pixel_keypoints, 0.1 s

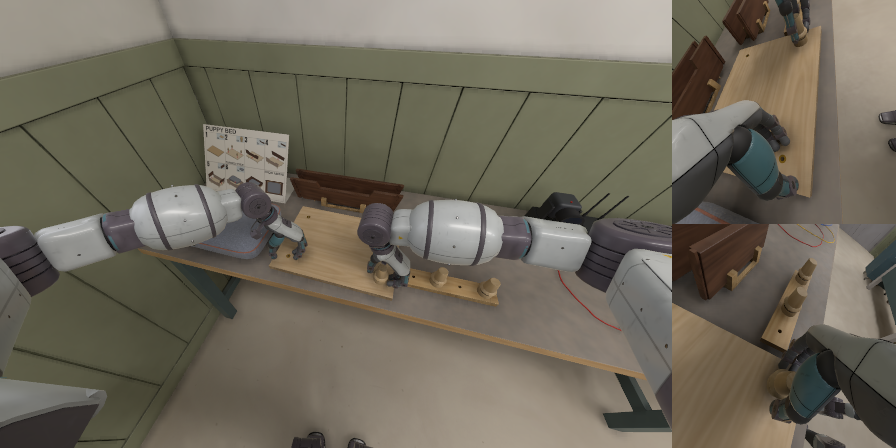R 150 166 740, -27 57 77, 89 45 -2, 54, tips 21 21 153, 33 95 155, 9 96 155. L -181 107 800, -27 73 62, -91 3 -42, 54, tips 21 -21 153, 34 -95 154, 9 -96 155. Base. Head 5 47. Camera 1529, 0 -68 -74

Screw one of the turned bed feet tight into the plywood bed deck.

R562543512536571492552575508t500510500i500489500m500489500 L452504516441548501455540508t500489500i500509500m500510500 B500500500
